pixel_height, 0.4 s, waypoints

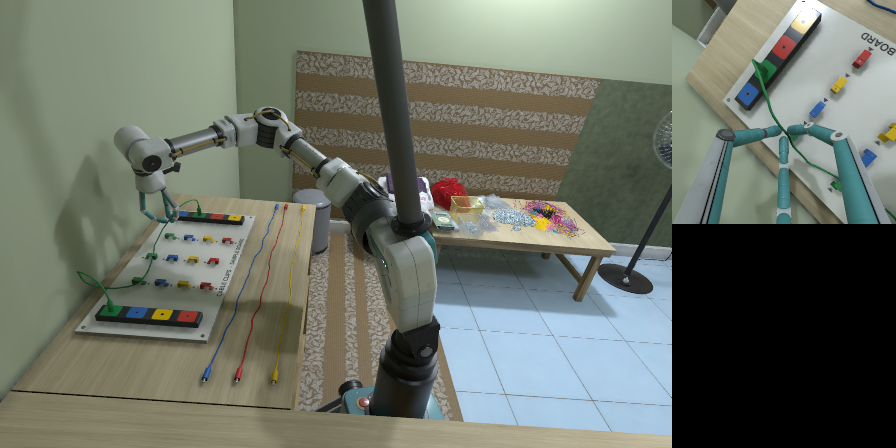R -470 655 1113, 6 94 35, 16 33 -93, 9, tips 0 -11 199, 10 6 199, -9 5 200. Base. Camera 732, 4 49 87, 100 -8 0

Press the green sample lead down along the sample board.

R167217076500500500491t500512500i495497500m510494499 B500500500
